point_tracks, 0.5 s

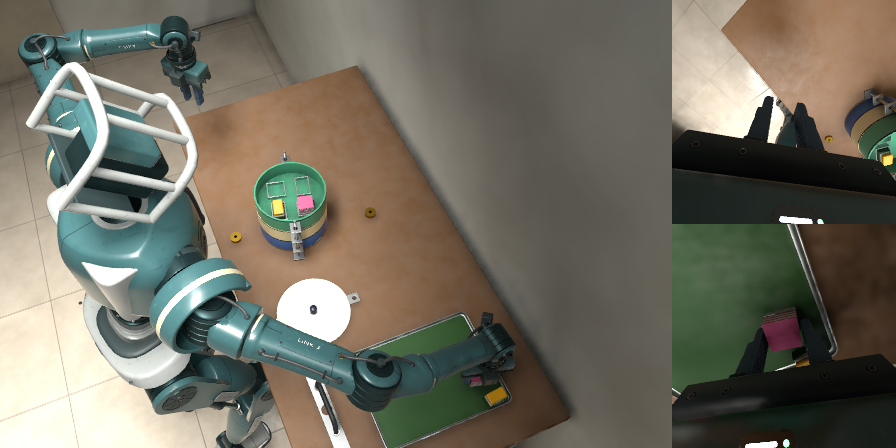R 321 345 1441, 2 53 85, 99 -13 6, 42. L -367 -327 1641, 2 54 84, 89 38 -26, 28. Base. Camera 1435, -1 -53 -85
0: (486.6, 356.9, 1.339)
1: (463.4, 377.6, 1.439)
2: (490.2, 373.6, 1.442)
10: (182.6, 61.3, 1.540)
11: (200.4, 99.4, 1.635)
12: (185.1, 93.3, 1.647)
base: (0.000, 0.000, 0.000)

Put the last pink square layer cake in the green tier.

0: (486.5, 356.6, 1.339)
1: (466.6, 377.0, 1.439)
2: (487.0, 374.0, 1.442)
